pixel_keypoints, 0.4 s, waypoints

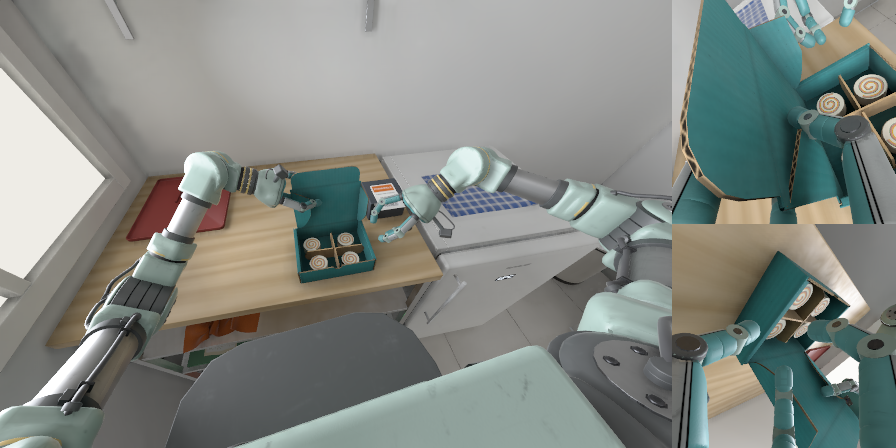R 121 15 574, -69 57 44, -68 -29 -68, 49, tips 0 -33 147, 28 16 146, -28 16 146. L -52 -65 572, 87 19 45, 18 74 -65, 5, tips 0 13 146, 7 -6 145, -8 -6 145. Base. Head -15 48. Camera 1399, 0 -67 -75

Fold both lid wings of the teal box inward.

R590434548550476533543465500t500500500i500500500m500500500 L430444493478481458475447526t500531499i532484500m470484501 B500500500
